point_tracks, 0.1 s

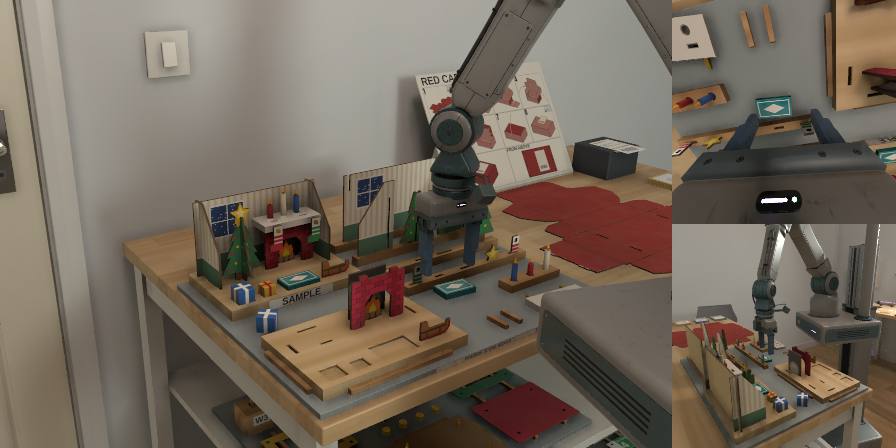R 182 62 1184, -1 93 36, -88 17 -44, 76. Camera 549, 1 -93 -36
0: (451.6, 191.2, 1.141)
1: (470.5, 255.9, 1.206)
2: (422.6, 267.0, 1.163)

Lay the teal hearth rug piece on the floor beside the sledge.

0: (456.5, 197.9, 1.158)
1: (474.8, 261.4, 1.222)
2: (427.9, 272.7, 1.179)
